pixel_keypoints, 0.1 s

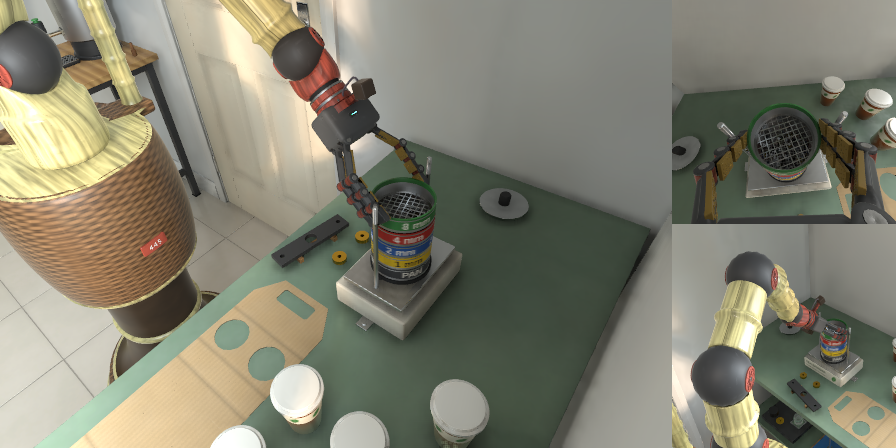R 103 -41 700, 58 81 7, -69 53 -49, 103. Base. Camera 675, -7 -72 -69

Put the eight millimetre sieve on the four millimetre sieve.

R520371503583437499541490507 B500500500
